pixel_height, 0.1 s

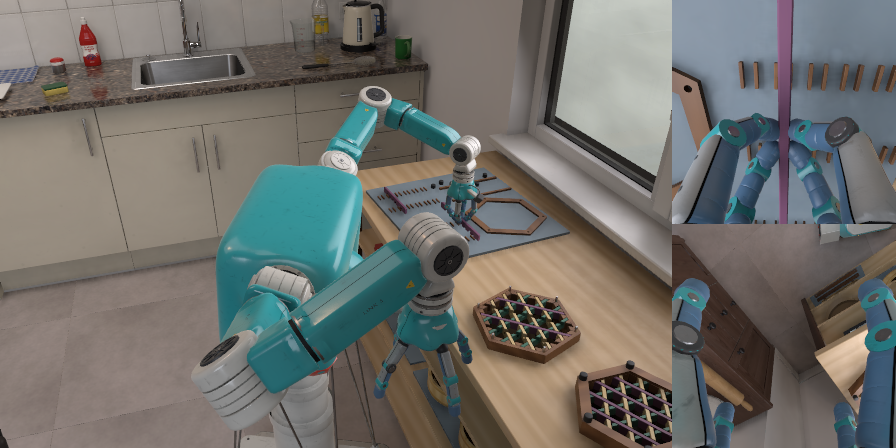R 108 629 640, 0 100 0, 90 0 43, 126, tips 0 -73 123, 72 0 123, 0 72 123, -72 0 123. L 336 907 1547, 1 100 -1, -41 0 -91, 10, tips 0 12 122, 11 0 122, 0 -11 122, -11 0 122. Base. Camera 974, -1 51 86, 100 3 0

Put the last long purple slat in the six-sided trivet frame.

R424372345t500500500m500500500 L466219083500490500490t500490495i483500490m500515491r517500490 B500500500
